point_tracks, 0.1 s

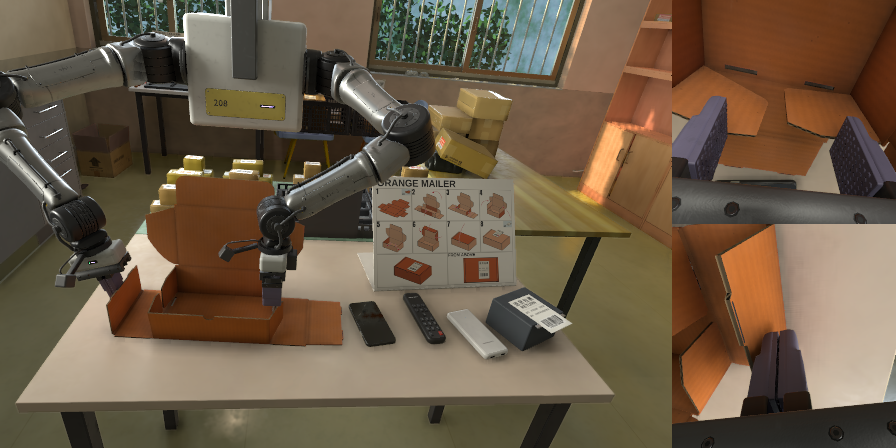R -480 141 890, 19 87 45, -98 21 -1, 0. L -138 142 906, -9 89 44, -6 -45 89, 81. Base. Camera 1436, 9 -89 -45
0: (90.0, 240.8, 0.836)
1: (119.6, 286.8, 0.890)
2: (110.6, 288.8, 0.890)
10: (273.9, 239.4, 0.854)
11: (274.4, 274.1, 0.951)
12: (270.8, 300.7, 0.861)
base: (0.000, 0.000, 0.000)

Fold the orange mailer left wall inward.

0: (96.1, 246.8, 0.843)
1: (132.3, 290.9, 0.898)
2: (105.5, 295.4, 0.898)
10: (274.1, 244.3, 0.861)
11: (274.7, 277.6, 0.960)
12: (270.8, 305.0, 0.869)
